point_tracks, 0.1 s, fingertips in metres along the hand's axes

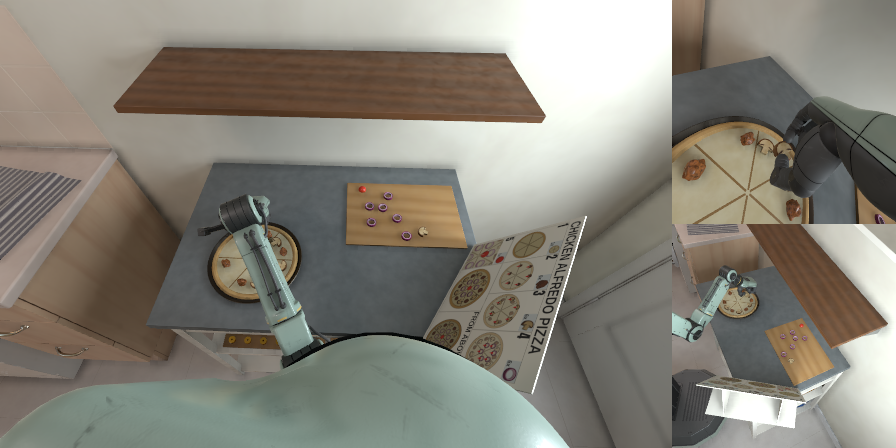R -233 21 868, 0 59 81, -15 -80 59, 12, tips 22 34 129, 24 76 131, 8 53 80, -13 50 71. Base. Head 26 54. Camera 772, 0 -59 -81
0: (245.5, 203.8, 0.771)
1: (255.6, 234.5, 0.859)
2: (255.7, 225.7, 0.877)
3 thumb: (0.022, 0.034, 0.129)
4 index: (0.024, 0.076, 0.131)
5 middle: (0.008, 0.053, 0.080)
6 ring: (-0.013, 0.050, 0.071)
base: (0.000, 0.000, 0.000)
head: (0.455, 0.937)

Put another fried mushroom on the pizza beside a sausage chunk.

0: (229.3, 210.6, 0.763)
1: (241.9, 240.3, 0.852)
2: (240.8, 232.6, 0.868)
3 thumb: (0.022, 0.036, 0.128)
4 index: (0.024, 0.074, 0.130)
5 middle: (0.008, 0.053, 0.081)
